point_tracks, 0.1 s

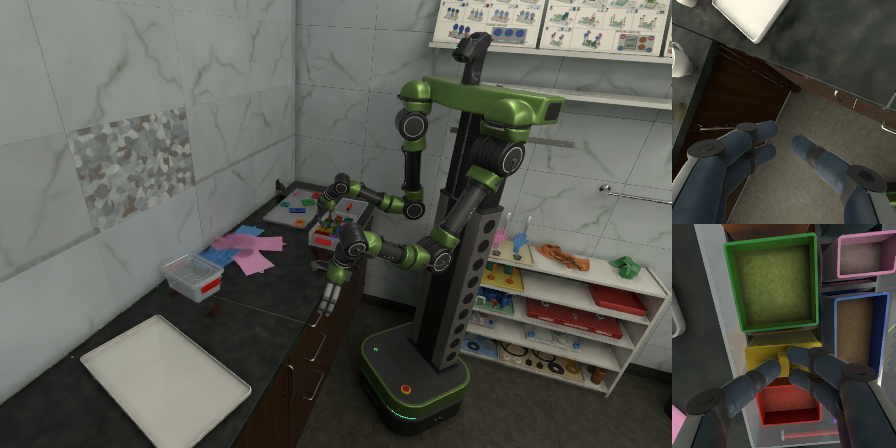R -51 6 1702, -5 89 45, 94 20 -29, 5, tips 0 -11 144, 12 11 146, -12 11 146. L -36 254 1059, -34 94 -3, -10 0 100, 12, tips 0 15 145, 12 -14 147, -12 -14 146. Base. Camera 866, 6 -88 -46
0: (325.2, 201.2, 1.647)
1: (321.9, 223.8, 1.705)
2: (326.7, 224.8, 1.698)
3: (0.000, -0.011, 0.144)
4: (0.012, 0.011, 0.146)
5: (-0.012, 0.011, 0.146)
10: (336.7, 270.2, 1.063)
11: (322.5, 307.0, 1.075)
12: (323.1, 309.6, 1.043)
13: (0.000, 0.015, 0.145)
14: (0.012, -0.014, 0.147)
15: (-0.012, -0.014, 0.146)
base: (0.000, 0.000, 0.000)

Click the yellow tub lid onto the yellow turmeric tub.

0: (325.1, 201.3, 1.647)
1: (322.4, 224.0, 1.704)
2: (326.3, 224.8, 1.699)
3: (0.000, -0.010, 0.144)
4: (0.012, 0.010, 0.146)
5: (-0.012, 0.010, 0.146)
10: (336.3, 270.1, 1.063)
11: (322.2, 306.9, 1.075)
12: (322.8, 309.5, 1.043)
13: (0.000, 0.016, 0.145)
